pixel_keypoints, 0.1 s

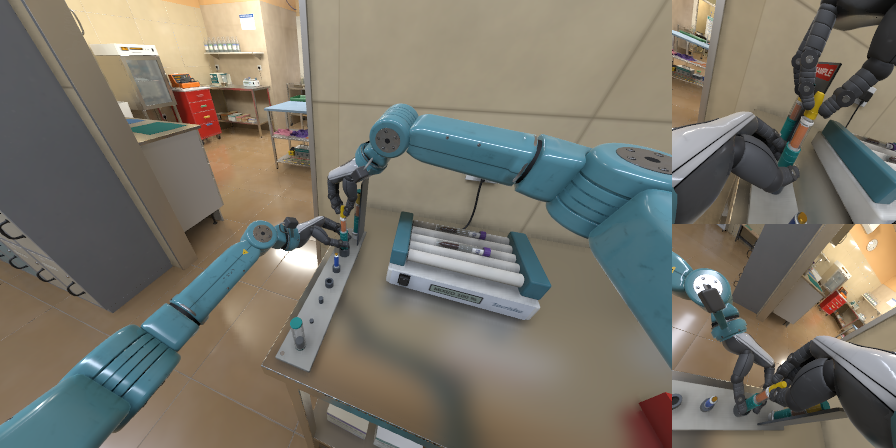R 17 -35 541, 1 81 59, -68 -43 59, 5, tips 15 36 124, 23 55 125, 6 56 126. L 24 43 598, 90 42 14, -15 59 -80, 11, tips 16 -33 123, 21 -57 125, 5 -62 125. Base. Head -10 36. Camera 449, 0 -80 -59

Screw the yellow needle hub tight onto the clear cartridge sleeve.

R506405501507480501504474499t501507498i500498499m500495498 L465495501505526510507519495t499493498i500504499m500508496 B500500500
